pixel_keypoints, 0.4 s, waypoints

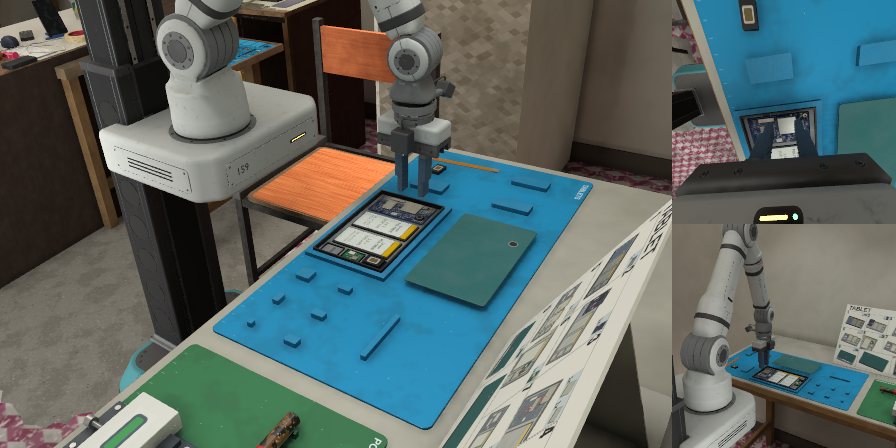R 129 -65 1076, 5 85 52, 80 28 -53, 29. Base. Camera 568, -6 -85 -53

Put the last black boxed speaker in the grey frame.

R600304596587392591610402592 B500500500
